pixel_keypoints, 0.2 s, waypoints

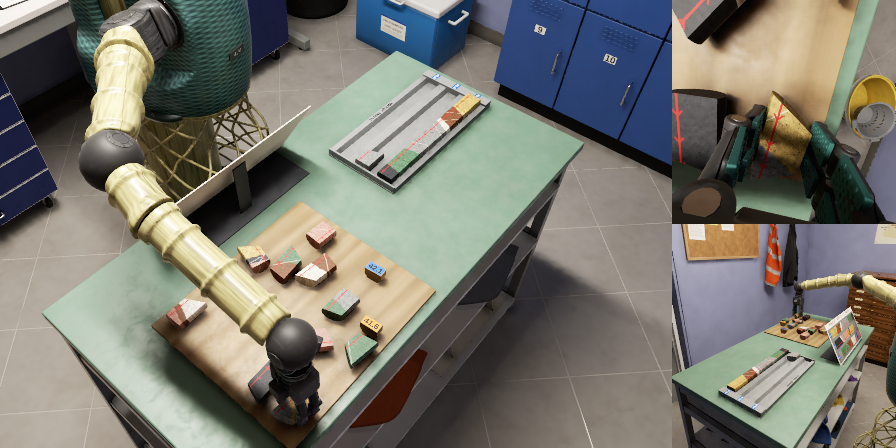R -74 346 1229, 0 64 77, 68 57 -46, 47. Base. Camera 1210, 0 -64 -77

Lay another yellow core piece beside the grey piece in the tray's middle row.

R458719494451745493470777496 B500500500
